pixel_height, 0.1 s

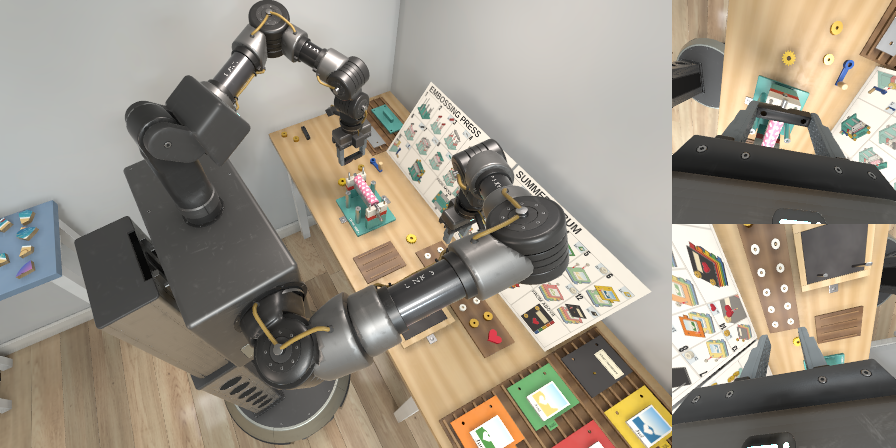R 286 817 486, 0 100 0, -90 0 -43, 40. L 20 833 794, 0 100 0, 84 0 54, 69. Base. Camera 1027, -3 84 54, 100 4 0

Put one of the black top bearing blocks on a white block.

R454234211 L362165210499506501490 B500500500
